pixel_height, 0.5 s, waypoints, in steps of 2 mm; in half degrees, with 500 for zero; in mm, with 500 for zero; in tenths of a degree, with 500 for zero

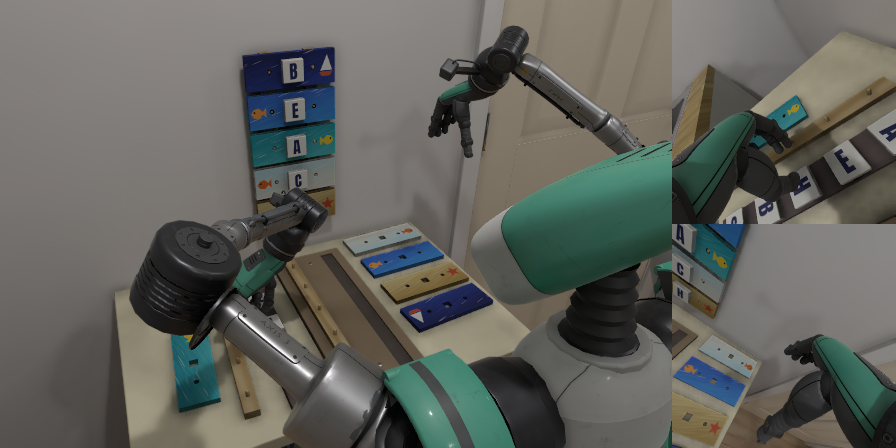R 226 382 959, 0 100 0, -41 0 91, 96, tips 15 -12 123, 21 106 124, 4 106 125, -13 107 122, -28 104 102. L -155 611 715, 1 100 0, 93 -1 37, 34, tips 15 -22 124, 24 -71 125, 6 -71 125, -10 -40 66, -21 -39 60. Base. Camera 1617, 0 51 86, 100 0 0

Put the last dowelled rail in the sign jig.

R449140617500500500500 L227322496500503500501t500501500i500499500m499500500r500500500l500500500 B500500500
